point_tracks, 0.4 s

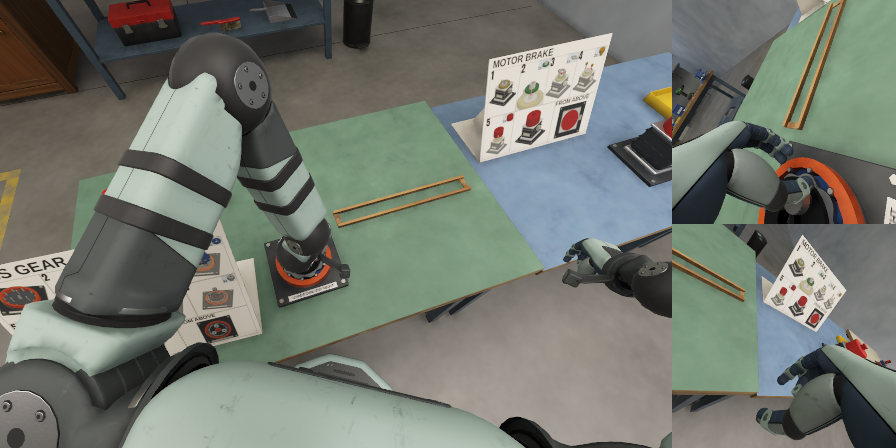R 449 86 578, 0 49 87, 38 -81 45, 20, tips 12 16 104, 13 62 105, 5 36 62, -8 34 55. L -33 55 705, 1 50 87, -20 85 -49, 31, tips 19 -20 104, 20 -64 105, 6 -64 106, -8 -34 55. Base. Head 12 60. Camera 717, 0 -50 -87
0: (618.5, 240.5, 0.473)
1: (567.1, 276.9, 0.569)
2: (567.6, 258.6, 0.587)
3: (0.012, 0.016, 0.104)
4: (0.013, 0.062, 0.105)
5: (0.005, 0.036, 0.062)
6: (-0.008, 0.034, 0.055)
10: (318.2, 220.6, 0.601)
11: (318.6, 256.2, 0.692)
12: (323.5, 236.9, 0.717)
13: (0.019, -0.020, 0.104)
14: (0.020, -0.064, 0.105)
15: (0.006, -0.064, 0.106)
16: (-0.008, -0.034, 0.055)
base: (0.000, 0.000, 0.000)
head: (0.209, 1.048)

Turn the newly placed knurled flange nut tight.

0: (618.0, 240.2, 0.473)
1: (566.7, 276.8, 0.569)
2: (567.3, 258.4, 0.587)
3: (0.013, 0.016, 0.104)
4: (0.013, 0.061, 0.105)
10: (308.2, 218.5, 0.605)
11: (309.2, 256.1, 0.694)
12: (315.5, 233.3, 0.723)
13: (0.014, -0.010, 0.105)
head: (0.207, 1.048)
